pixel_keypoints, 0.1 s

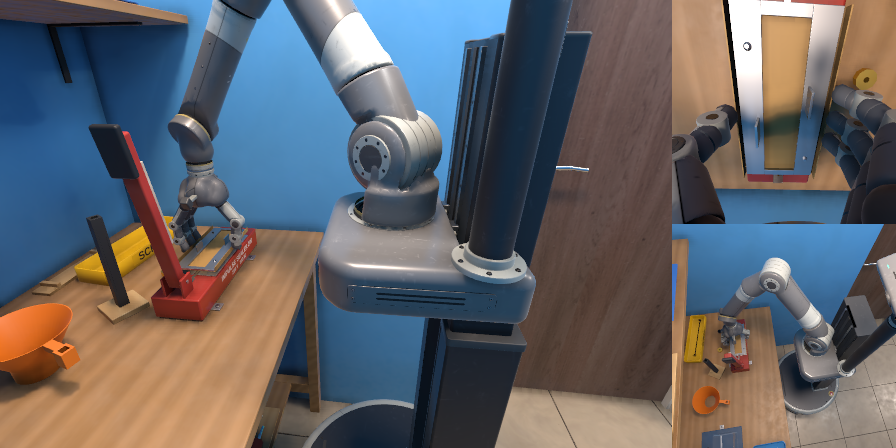R -316 40 889, -1 90 43, -99 -6 11, 98, tips 0 -63 176, 30 58 178, 0 58 178, -30 58 178. Base. Camera 511, -1 -90 -43

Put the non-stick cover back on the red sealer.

R369459501395526502357523501t500518499i500491500m500490500r500491500 B500500500
